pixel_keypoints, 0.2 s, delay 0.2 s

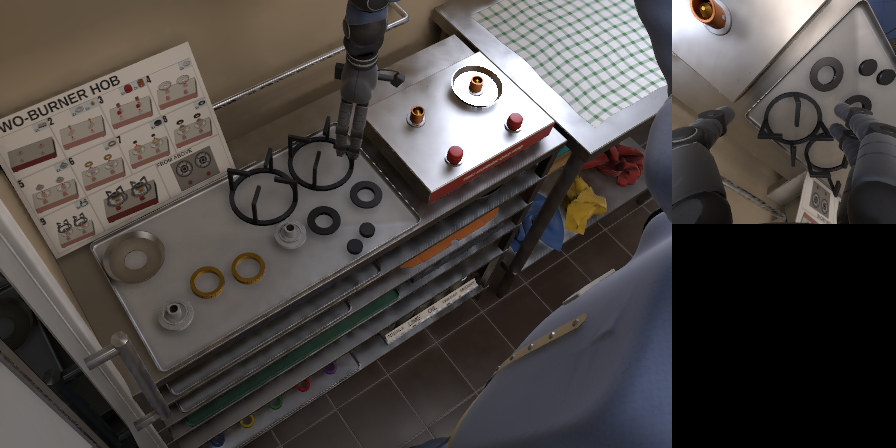R 42 -216 1417, -4 53 85, -22 82 -52, 131, tips 0 -78 176, 15 76 178, -15 76 178. Base. Camera 1229, 4 -53 -85

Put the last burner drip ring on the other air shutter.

R475316475474335476476417477t500500500i500500500m500500500 B500500500
